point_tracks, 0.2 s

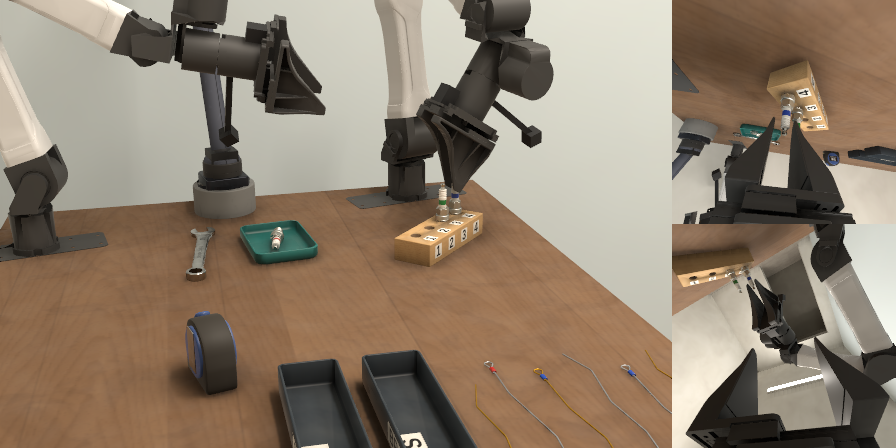R -30 -180 1262, 98 12 17, -8 -52 85, 75. L 174 -61 1275, -48 87 11, 32 29 -90, 24. Camera 1234, -3 -95 -32
0: (231.1, 85.3, 1.242)
1: (316.5, 111.3, 1.221)
2: (312.3, 85.3, 1.302)
10: (496.5, 108.0, 1.262)
11: (461.9, 184.7, 1.255)
12: (448.5, 177.3, 1.294)

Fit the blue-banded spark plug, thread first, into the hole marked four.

0: (231.1, 85.3, 1.242)
1: (316.4, 111.4, 1.222)
2: (312.3, 85.4, 1.302)
10: (504.0, 93.9, 1.257)
11: (471.0, 171.4, 1.248)
12: (456.8, 165.0, 1.287)
